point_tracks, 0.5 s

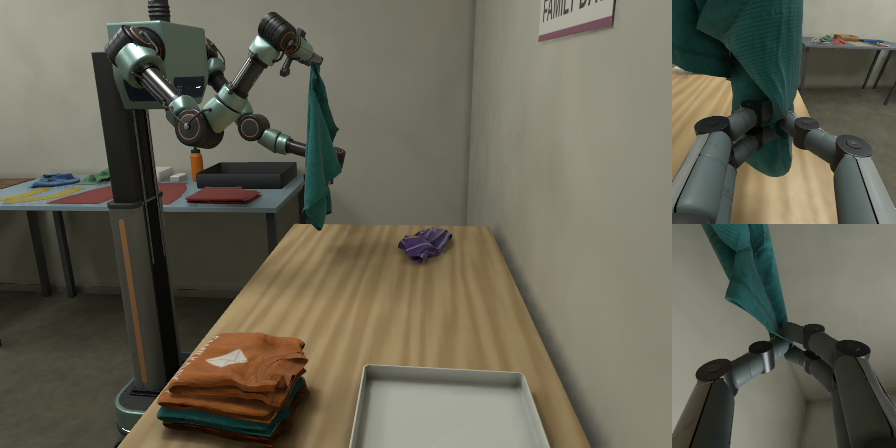R -70 -466 1488, 30 -1 95, -87 -40 28, 0, tips 0 -4 142, 12 6 145, -12 7 145. L -67 -135 1666, -27 41 -87, -96 -5 27, 0, tips 0 4 142, 12 -8 145, -12 -8 145. Base. Camera 565, -3 -96 -28
0: (294.2, 45.6, 1.374)
1: (313.2, 59.8, 1.485)
2: (307.2, 57.6, 1.491)
3: (0.000, -0.004, 0.142)
4: (0.012, 0.006, 0.145)
5: (-0.012, 0.007, 0.145)
10: (324.6, 168.3, 1.771)
11: (310.9, 180.3, 1.669)
12: (316.9, 180.5, 1.663)
13: (0.000, 0.004, 0.142)
14: (0.012, -0.008, 0.145)
15: (-0.012, -0.008, 0.145)
base: (0.000, 0.000, 0.000)

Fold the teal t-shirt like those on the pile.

0: (288.0, 41.2, 1.343)
1: (309.0, 59.8, 1.453)
2: (303.0, 57.6, 1.460)
3: (0.000, 0.012, 0.132)
4: (0.012, -0.008, 0.138)
5: (-0.012, -0.009, 0.137)
10: (325.8, 161.0, 1.765)
11: (313.3, 174.7, 1.665)
12: (319.3, 174.1, 1.659)
13: (0.000, -0.012, 0.133)
14: (0.012, 0.008, 0.138)
15: (-0.012, 0.007, 0.138)
